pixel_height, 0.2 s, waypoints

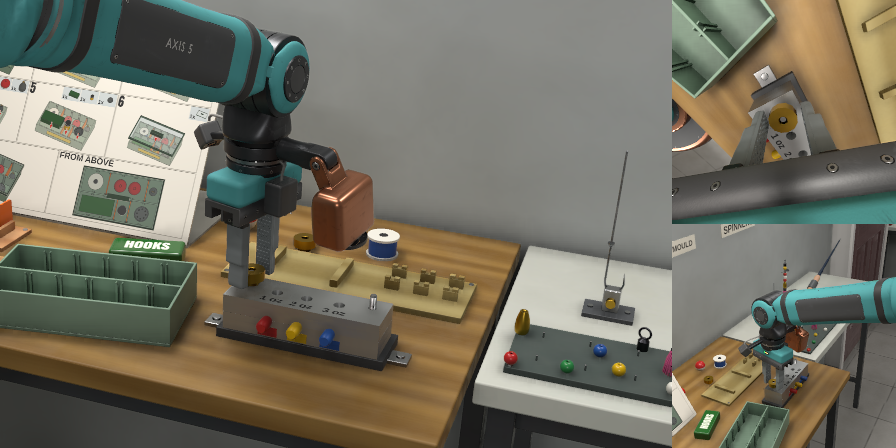R -62 511 1082, -1 100 0, 55 1 83, 38. Camera 581, 2 39 92, 100 -6 0

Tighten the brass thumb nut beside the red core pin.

R251268070500425500500
